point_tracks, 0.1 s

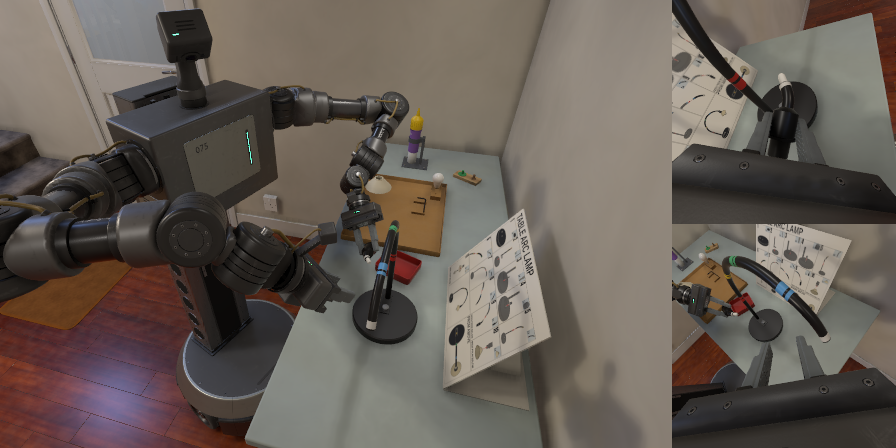R 6 110 652, 58 32 75, 57 51 -65, 34. L 92 70 1062, 18 94 -28, -85 30 44, 32. Base. Camera 863, 0 -79 -62
0: (292.4, 271.7, 0.562)
1: (329.7, 277.4, 0.670)
2: (347.8, 296.9, 0.635)
10: (359.1, 208.0, 1.095)
11: (359.6, 250.4, 1.073)
12: (376.1, 245.4, 1.050)
base: (0.000, 0.000, 0.000)

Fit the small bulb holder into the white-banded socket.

0: (279.9, 281.3, 0.595)
1: (328.2, 280.9, 0.692)
2: (338.6, 305.6, 0.657)
10: (353.2, 222.0, 1.045)
11: (361.1, 264.3, 1.007)
12: (367.7, 261.9, 0.999)
